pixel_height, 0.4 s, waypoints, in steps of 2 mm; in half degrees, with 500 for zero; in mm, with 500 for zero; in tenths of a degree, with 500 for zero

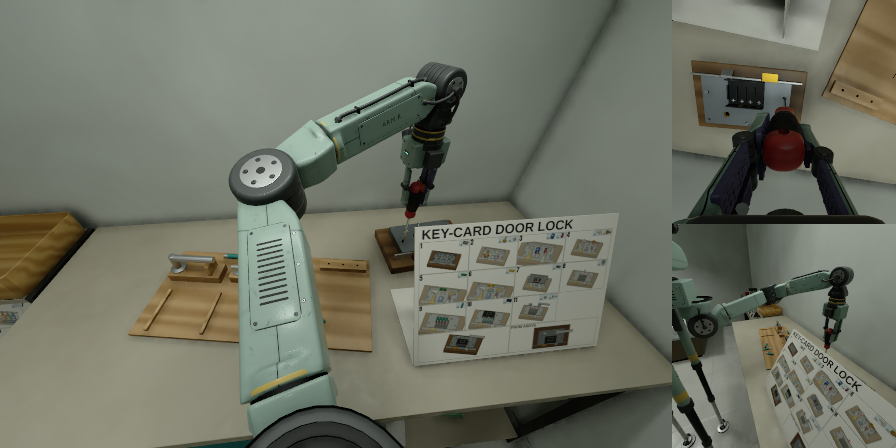R 190 372 525, 0 100 0, -96 0 -28, 30. Base. Camera 1355, 0 66 75, 100 0 0

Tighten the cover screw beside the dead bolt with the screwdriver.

R412195490500550500491 B500500500
